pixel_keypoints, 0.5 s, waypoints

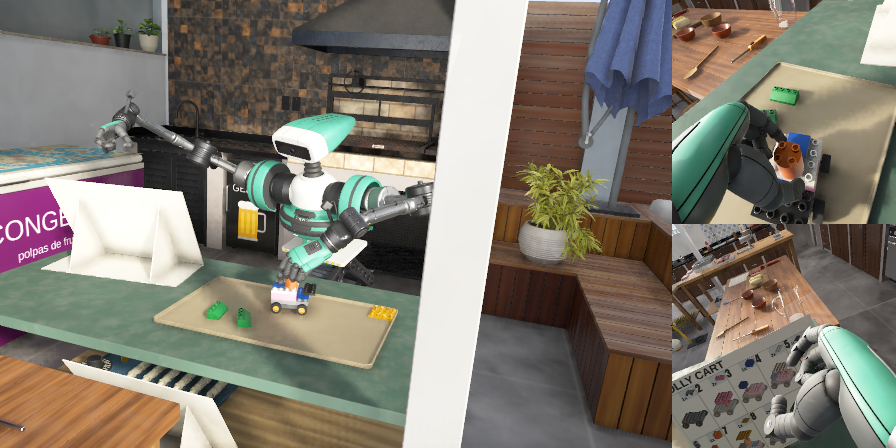R -691 -239 1635, 53 74 -42, -72 14 -68, 22, tips 16 21 106, 17 73 107, 6 44 74, -10 40 66, -22 39 59. L -113 140 1337, -33 76 56, 83 -5 55, 29, tips 15 -16 124, 15 -77 125, 6 -44 73, -10 -40 65, -22 -39 59. Base. Camera 568, 7 -97 -25

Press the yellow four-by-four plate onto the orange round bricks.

R270349500291386502275387498t500500500m500500500r500500500l500500499 L466495499466552493446555490t500500500i500500500m500500501r500500500l501500501 B500500500
